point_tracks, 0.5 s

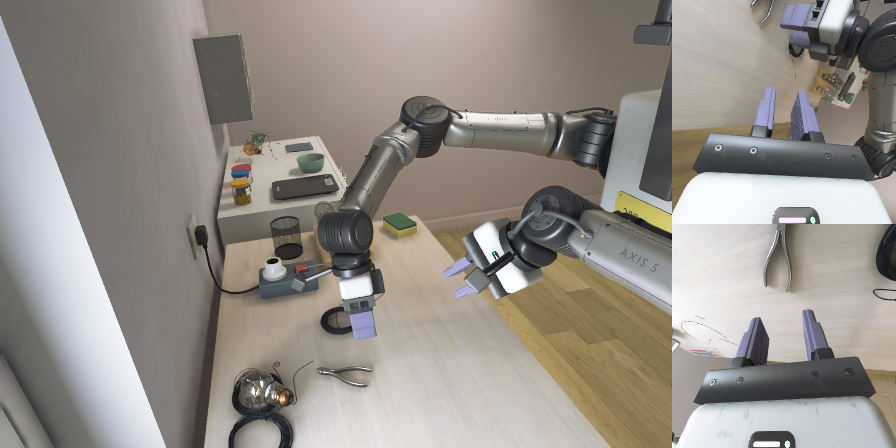R 49 180 777, 19 96 21, -2 -21 98, 44. L 188 83 646, -50 49 72, -40 -86 31, 23. Base. Camera 605, -8 -89 -44
0: (350.2, 260.2, 0.752)
1: (363.8, 331.4, 0.746)
2: (360.8, 315.8, 0.809)
10: (527.3, 241.7, 0.560)
11: (454.7, 265.7, 0.653)
12: (468.8, 291.6, 0.639)
base: (0.000, 0.000, 0.000)

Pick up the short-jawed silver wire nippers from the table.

0: (346.5, 288.1, 0.739)
1: (349.2, 356.3, 0.760)
2: (354.4, 332.8, 0.816)
10: (527.4, 241.9, 0.560)
11: (454.8, 265.9, 0.652)
12: (468.9, 291.8, 0.639)
